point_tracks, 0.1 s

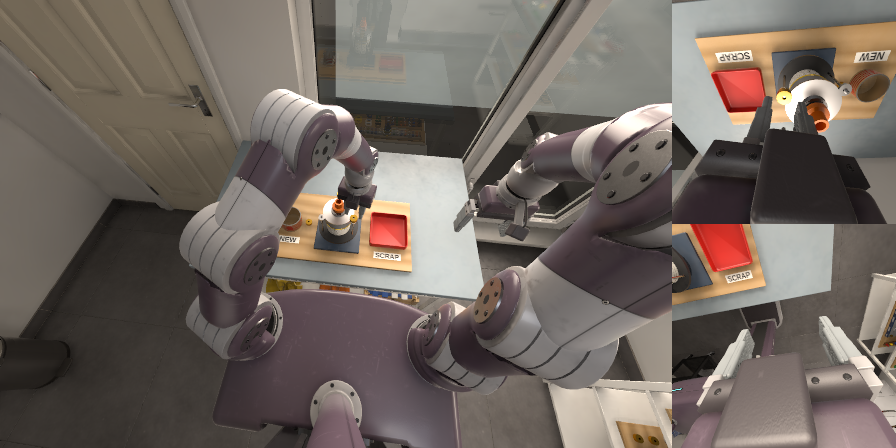R 340 7 588, 0 50 87, 99 10 -6, 94. L 57 -38 760, 0 49 87, -93 -32 18, 33. Base. Head 7 60. Camera 878, 0 -49 -87
0: (510.9, 195.8, 0.484)
1: (455.0, 223.4, 0.592)
2: (504.8, 228.5, 0.585)
10: (356.6, 185.8, 0.656)
11: (345.5, 207.7, 0.765)
12: (362.1, 213.0, 0.755)
base: (0.000, 0.000, 0.000)
head: (0.121, 1.052)

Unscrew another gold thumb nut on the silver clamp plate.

0: (510.3, 195.8, 0.484)
1: (454.5, 223.3, 0.592)
2: (504.4, 228.4, 0.585)
10: (356.2, 186.5, 0.660)
11: (345.5, 208.2, 0.769)
12: (361.9, 213.5, 0.759)
